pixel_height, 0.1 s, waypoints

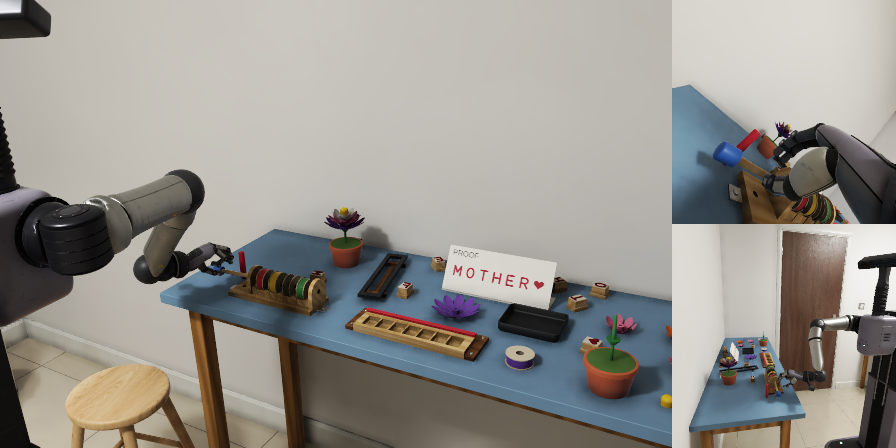R -320 666 1504, 53 72 45, 61 -69 38, 24, tips 13 21 104, 20 57 105, 5 58 106, -9 34 56. Base. Camera 740, -2 35 94, 100 5 0

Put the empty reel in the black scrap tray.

R236265084521525524501t500500500i500501500m500500500r500500500 B500500500
